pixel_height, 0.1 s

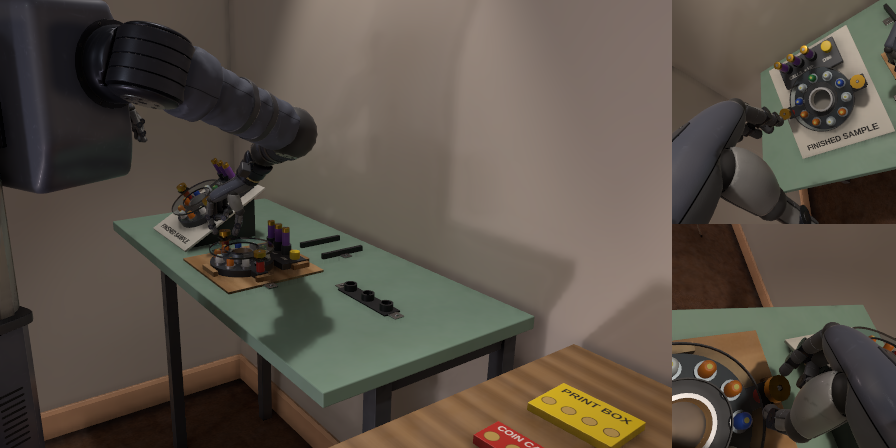R -262 455 1454, 0 100 0, -98 0 20, 20, tips 15 22 124, 15 72 125, 7 44 74, -10 40 66, -21 39 59. L -518 253 1527, 0 100 0, -66 1 -76, 96, tips 15 12 123, 21 -106 124, 4 -106 125, -13 -107 122, -28 -104 102. Base. Camera 526, 0 29 96, 100 -1 0

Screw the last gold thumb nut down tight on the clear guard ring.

R224229071500462500501t500500500i500499500m499500500r500500500l500500500 L120139273 B500500500
